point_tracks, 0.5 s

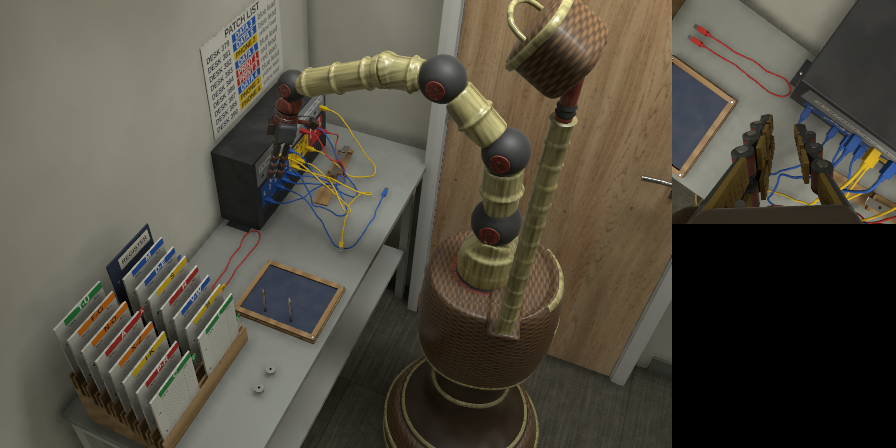R -176 -158 1928, -23 72 66, -23 -70 68, 24. Camera 2308, 0 -71 -71
0: (280.8, 133.6, 1.849)
1: (274.5, 172.4, 1.913)
2: (272.0, 162.6, 1.943)

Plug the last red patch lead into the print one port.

0: (255.6, 165.1, 1.810)
1: (253.8, 205.4, 1.868)
2: (245.6, 196.6, 1.893)
